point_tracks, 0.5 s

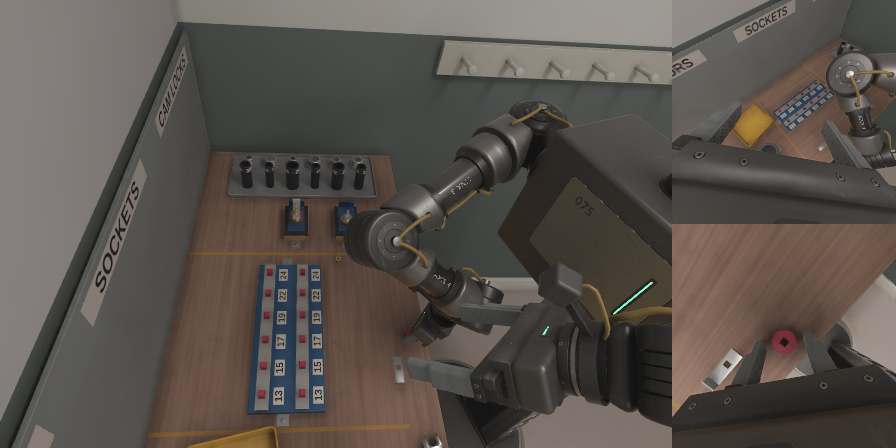R 188 262 999, -29 49 82, 58 -59 56, 52. L 124 127 456, -71 6 70, 65 -32 68, 110. Base. Camera 935, 7 -65 -76
0: (436.4, 315.4, 0.901)
1: (405.1, 341.9, 0.979)
2: (419.1, 320.0, 1.019)
10: (565.4, 356.0, 0.372)
11: (471.3, 310.1, 0.501)
12: (415.8, 371.0, 0.412)
base: (0.000, 0.000, 0.000)

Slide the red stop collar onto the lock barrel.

0: (435.2, 315.8, 0.906)
1: (408.1, 336.1, 0.995)
2: (414.2, 326.3, 1.013)
10: (565.7, 356.1, 0.372)
11: (471.5, 310.1, 0.501)
12: (416.1, 371.1, 0.412)
